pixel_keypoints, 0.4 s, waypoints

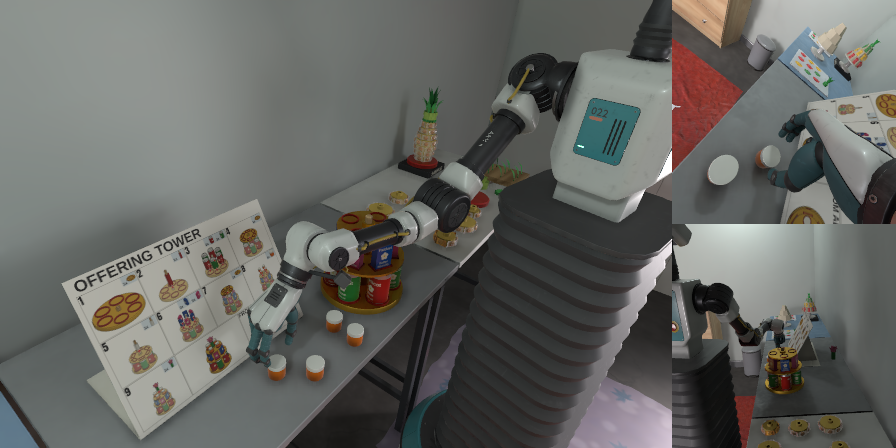R -118 247 849, -6 86 50, -62 36 -70, 52, tips 15 13 124, 24 80 125, 6 81 125, -10 40 66, -21 39 59. Base. Camera 721, 6 -86 -50

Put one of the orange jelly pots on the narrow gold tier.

R439641527454692526426724524t500500500i500500500r500500500l500500500
